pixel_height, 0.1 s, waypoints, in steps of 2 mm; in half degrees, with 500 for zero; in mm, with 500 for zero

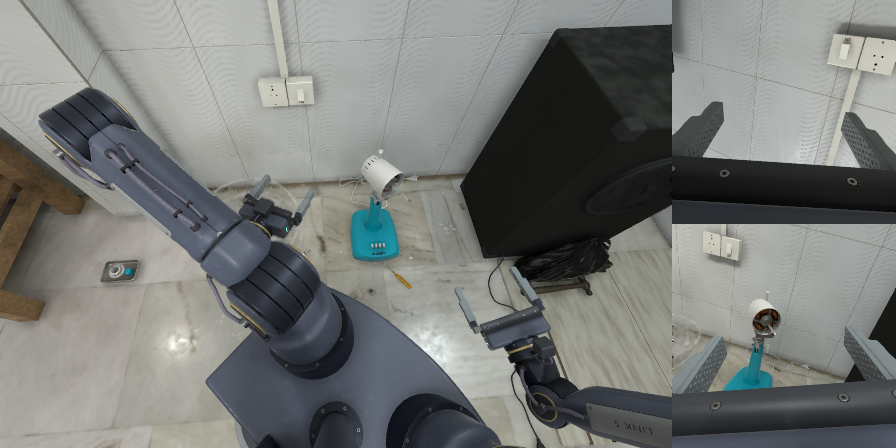R 320 618 194, -26 7 96, 92 -30 27, 110. L -116 589 422, 40 8 91, -91 5 40, 110. Camera 1170, 0 88 48, 100 0 0

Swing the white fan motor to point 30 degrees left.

R486283276500500500500 L302184286503521510500
